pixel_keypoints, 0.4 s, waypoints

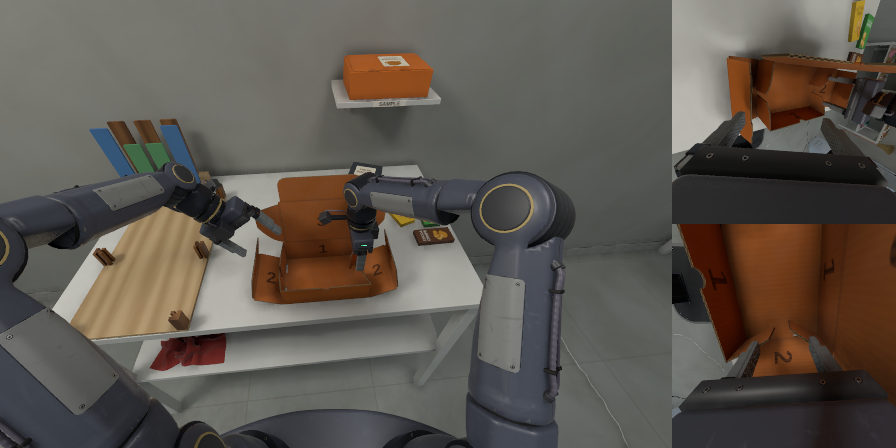R 60 85 764, 0 70 71, -10 -71 70, 70. L -189 42 677, 58 53 62, 80 -47 -36, 110. Base. Head 0 45. Camera 690, 0 -70 -71

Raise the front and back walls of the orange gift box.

R523503505523570501518528508 L369525591427534566399570577 B500501500 E505501
